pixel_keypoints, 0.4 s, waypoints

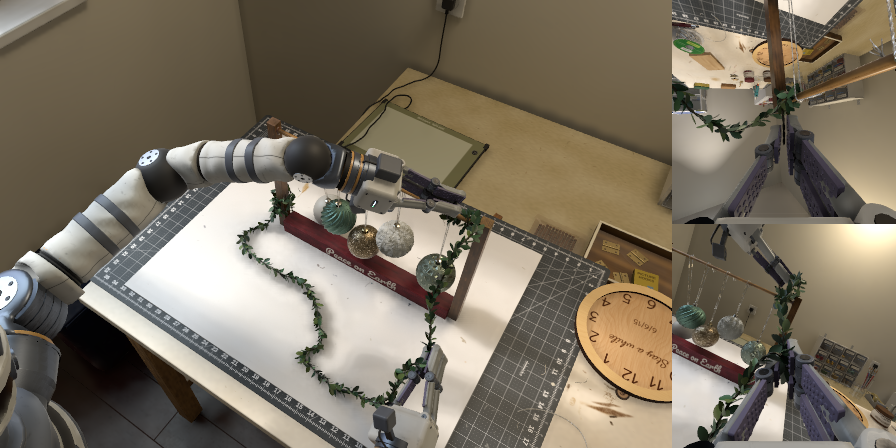R 147 207 821, 42 -77 47, 81 8 -58, 6. L 176 -31 829, 94 28 18, 14 -83 54, 6. Camera 975, 0 -62 -79

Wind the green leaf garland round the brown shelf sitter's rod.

R567813515588700512601705516 L547418494617446500619457498
